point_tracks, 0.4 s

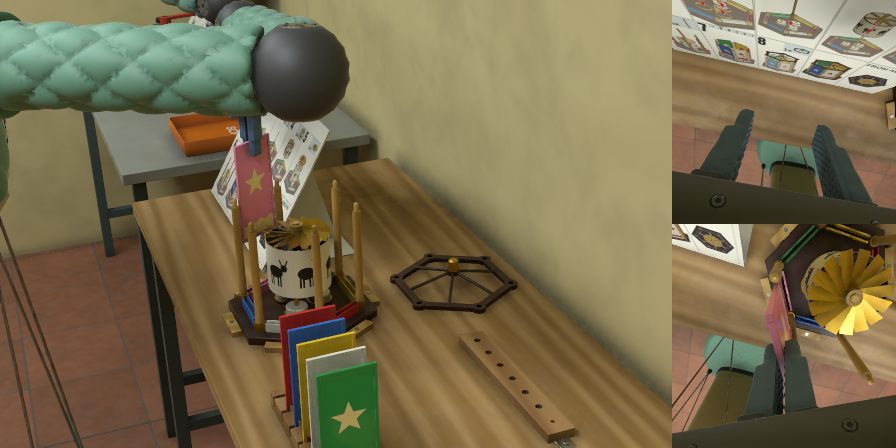R -143 -131 1753, 4 90 42, 76 24 -60, 4. L -208 -231 2022, 4 90 43, 33 39 -86, 50. Base. Camera 920, -4 -90 -43
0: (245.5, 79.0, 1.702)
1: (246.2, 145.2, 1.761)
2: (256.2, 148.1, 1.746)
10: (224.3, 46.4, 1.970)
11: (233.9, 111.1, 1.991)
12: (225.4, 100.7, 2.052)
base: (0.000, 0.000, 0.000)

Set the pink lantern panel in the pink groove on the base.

0: (248.8, 123.7, 1.735)
1: (250.5, 187.3, 1.792)
2: (258.8, 189.9, 1.781)
10: (224.7, 46.2, 1.970)
11: (234.3, 110.9, 1.991)
12: (225.8, 100.4, 2.052)
